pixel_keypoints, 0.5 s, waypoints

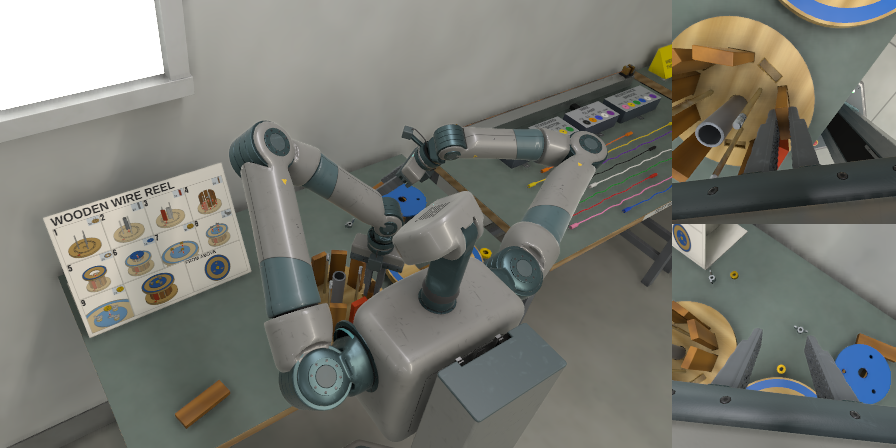R 125 -100 1581, -58 37 73, 46 -59 66, 58. L 91 170 1478, -8 72 69, 95 27 -18, 14. Base. Camera 2115, 8 -72 -69

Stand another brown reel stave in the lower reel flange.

R574415500 L541552502544604501525595503 B500500500
